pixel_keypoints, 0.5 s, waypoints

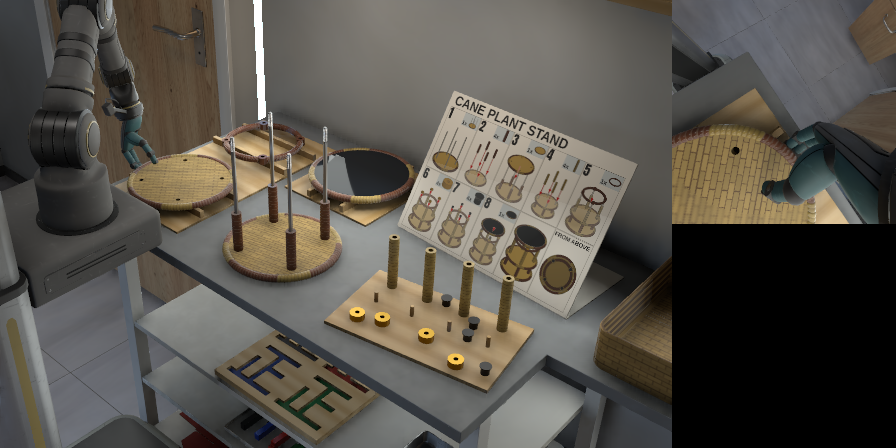R -419 -131 2008, 64 76 -4, -52 47 71, 35, tips 13 16 104, 18 64 106, 4 63 105. Base. Camera 1005, 1 -84 -53

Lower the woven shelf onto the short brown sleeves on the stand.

R274361511313393500310416496t500500500i500499499m500501500 B500500500
